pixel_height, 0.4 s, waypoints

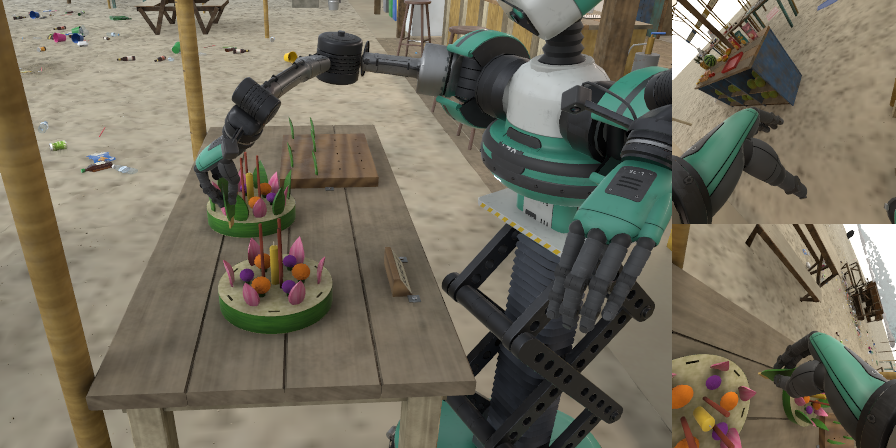R -207 444 985, 14 96 24, -97 9 23, 3, tips 15 37 125, 24 54 125, 6 56 125, -10 41 59, -22 41 54. L 265 331 506, 1 100 0, 72 0 69, 96, tips 15 12 123, 21 -106 124, 4 -106 125, -13 -107 122, -28 -104 102. Base. Camera 612, 0 45 89, 100 0 0

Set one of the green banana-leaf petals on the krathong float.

R228231095500525501497t500506498i499497498m500498499r500500500l501499501 L586286281 B500500500
